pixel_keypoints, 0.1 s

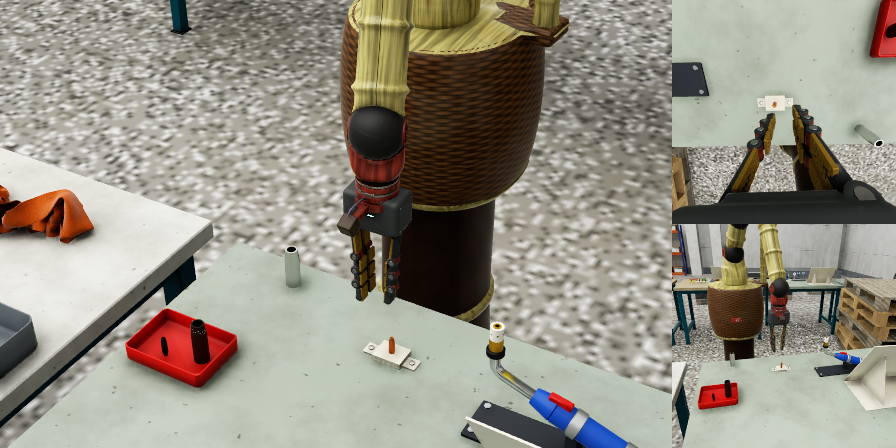R 64 96 1714, 2 81 58, -87 -27 42, 28. Base. Camera 1209, -3 -82 -58

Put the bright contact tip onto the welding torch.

R557524512571623511544610510 B500500500
